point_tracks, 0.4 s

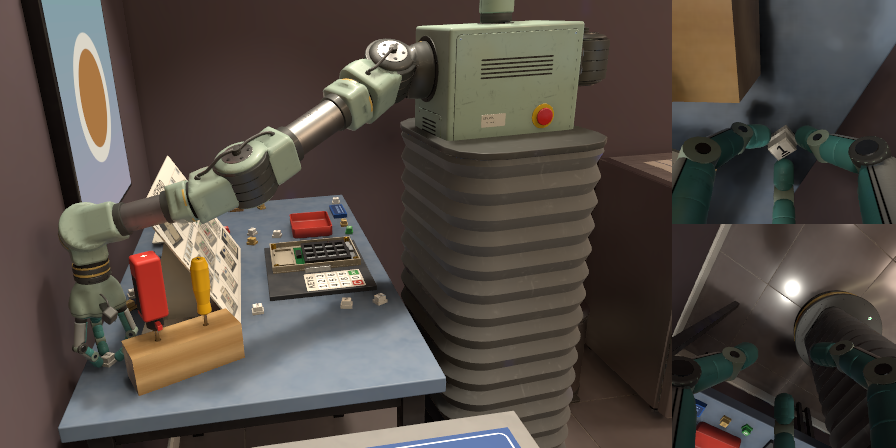R 331 -216 1656, 3 93 36, 23 35 -91, 50, tips 0 -33 147, 28 17 147, -29 17 146. L -411 232 1027, 2 94 33, -43 30 -85, 25, tips 0 19 147, 18 -10 147, -19 -11 147. Base. Camera 1446, -4 -94 -35
0: (451.4, 106.2, 1.613)
1: (444.7, 145.3, 1.688)
2: (454.7, 150.8, 1.624)
3: (0.000, -0.033, 0.147)
4: (0.028, 0.017, 0.147)
5: (-0.029, 0.017, 0.146)
10: (94.9, 292.0, 0.988)
11: (95.6, 359.2, 1.008)
12: (115.1, 346.6, 1.046)
13: (0.000, 0.019, 0.147)
14: (0.018, -0.010, 0.147)
15: (-0.019, -0.011, 0.147)
base: (0.000, 0.000, 0.000)

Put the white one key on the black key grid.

0: (451.4, 106.2, 1.613)
1: (444.7, 145.3, 1.688)
2: (454.8, 150.8, 1.624)
5: (-0.030, 0.017, 0.147)
10: (95.0, 291.9, 0.988)
11: (98.5, 357.2, 1.013)
12: (112.3, 348.2, 1.041)
13: (0.000, 0.013, 0.147)
14: (0.013, -0.007, 0.147)
15: (-0.013, -0.007, 0.147)
